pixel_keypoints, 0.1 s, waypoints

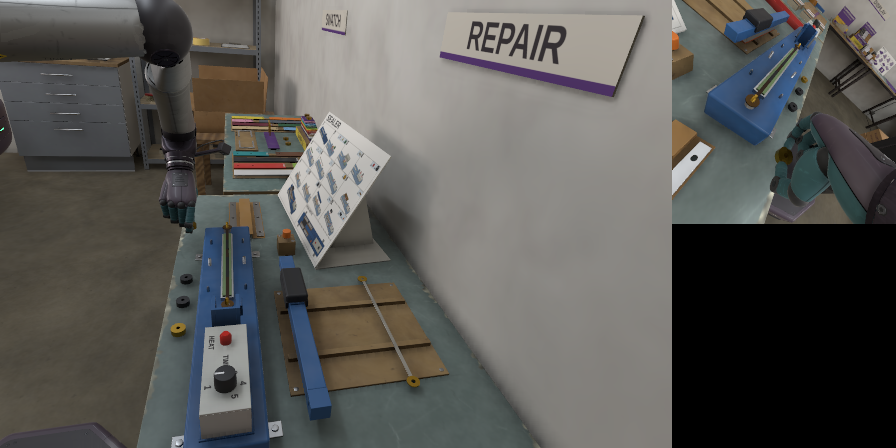R -342 13 941, -8 89 45, 25 45 -85, 10, tips 18 29 107, 18 63 108, 6 45 63, -10 42 56, -22 42 51. Base. Camera 511, 8 -89 -45

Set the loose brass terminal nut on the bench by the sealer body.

R352459518357524513356531522t500505497i501493497m500500500r500499501l501499501 B500500500
